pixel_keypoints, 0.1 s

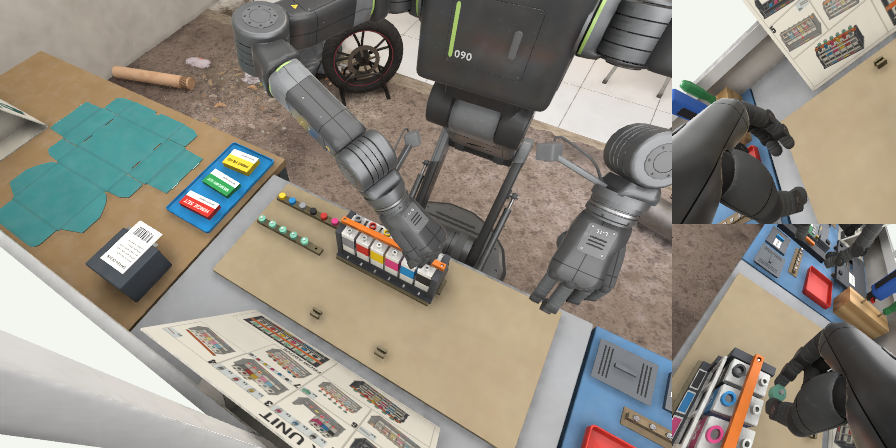R 150 55 699, 8 55 83, 77 49 -40, 5, tips 15 32 125, 16 59 126, 7 45 64, -10 42 58, -22 41 52. L 326 93 594, 8 55 83, 54 -72 43, 40, tips 15 -19 124, 24 -74 125, 6 -74 125, -10 -41 66, -22 -39 59. Base. Camera 772, -8 -56 -83

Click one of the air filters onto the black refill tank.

R601499506587550502597558506t501508498i501491498r500500500l500500500 L744529500715568498704610502t500500500i500500500m500500500r500500499l500500500 B500500500
